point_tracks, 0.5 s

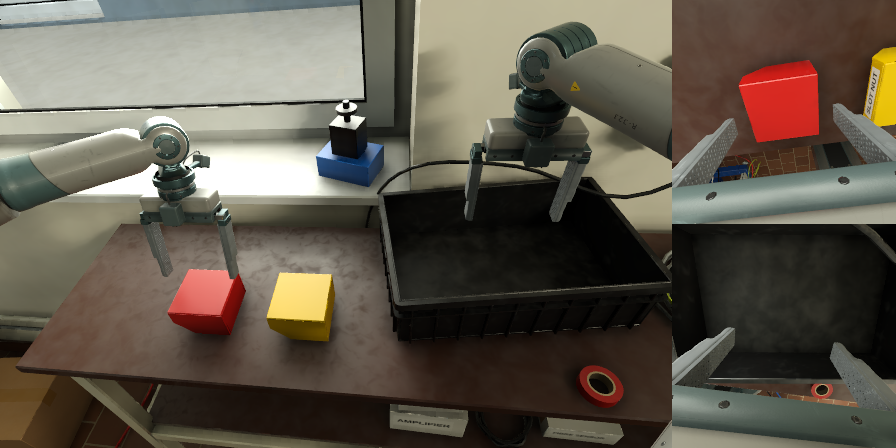R 299 -21 671, 9 73 68, 99 2 -15, 128. L -267 90 773, 6 87 48, 99 2 -15, 128. Camera 684, -9 -72 -68
0: (527.9, 150.6, 0.589)
1: (465.7, 210.1, 0.682)
2: (557.6, 211.2, 0.659)
10: (183.6, 214.6, 0.715)
11: (234.5, 270.0, 0.762)
12: (163.8, 267.5, 0.784)

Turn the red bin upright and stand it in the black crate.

0: (528.0, 150.5, 0.588)
1: (465.7, 210.1, 0.681)
2: (557.7, 211.2, 0.659)
10: (185.3, 220.1, 0.722)
11: (235.5, 274.8, 0.768)
12: (165.5, 272.3, 0.790)
